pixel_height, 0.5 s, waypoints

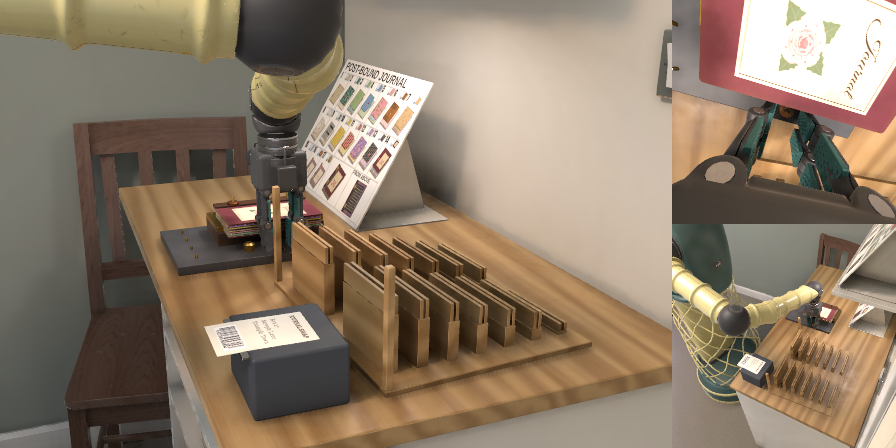R -93 421 1200, 1 100 -1, 93 0 36, 30. Base. Camera 463, 0 31 95, 100 0 0

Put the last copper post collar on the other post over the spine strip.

R280241035500500500483 B500500500
